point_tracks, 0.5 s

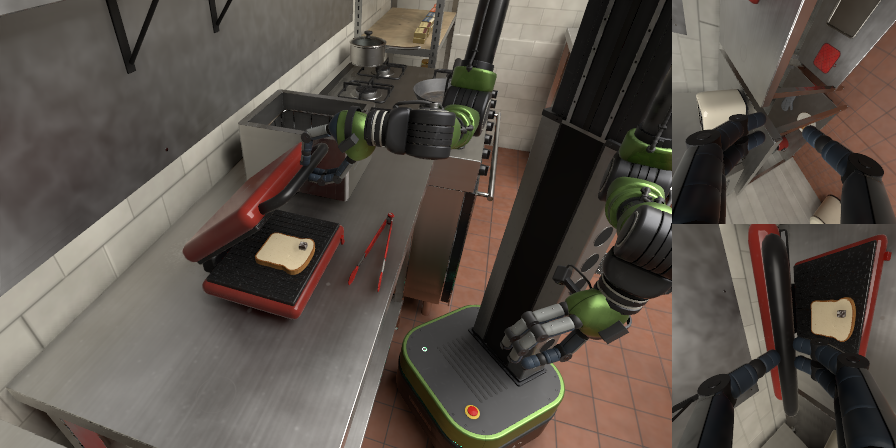R -48 -110 804, -69 39 61, 64 72 27, 13, tips 0 -12 142, 12 18 147, -12 18 146. L 276 193 628, -74 60 31, 65 52 55, 40, tips 0 29 146, 12 -27 147, -12 -28 147. Camera 703, 1 -78 -62
0: (355.3, 132.0, 0.731)
1: (303.7, 158.2, 0.800)
2: (315.2, 171.4, 0.809)
3: (0.000, -0.012, 0.142)
4: (0.012, 0.018, 0.147)
5: (-0.012, 0.018, 0.146)
10: (597.7, 310.1, 0.591)
11: (530.2, 360.6, 0.645)
12: (513.7, 346.5, 0.612)
13: (0.000, 0.029, 0.146)
14: (0.012, -0.027, 0.147)
15: (-0.012, -0.028, 0.147)

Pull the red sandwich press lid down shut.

0: (386.2, 191.1, 0.782)
1: (335.7, 211.1, 0.850)
2: (341.8, 218.7, 0.856)
3: (0.000, -0.015, 0.144)
4: (0.012, 0.010, 0.143)
5: (-0.012, 0.011, 0.144)
10: (596.5, 310.0, 0.591)
11: (529.2, 360.5, 0.645)
12: (512.5, 346.4, 0.612)
14: (0.012, -0.028, 0.147)
